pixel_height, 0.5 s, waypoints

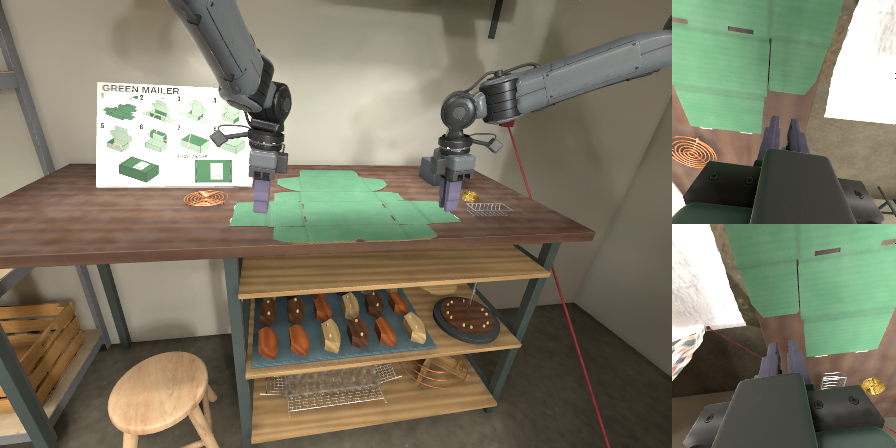R 277 266 701, 11 99 2, -21 1 98, 14. L -143 266 633, -10 99 -2, 11 -1 -99, 14. Base. Camera 336, 2 43 90, 100 -6 0

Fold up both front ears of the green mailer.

R440223017500500501500 L262226018500500500500 B500500500
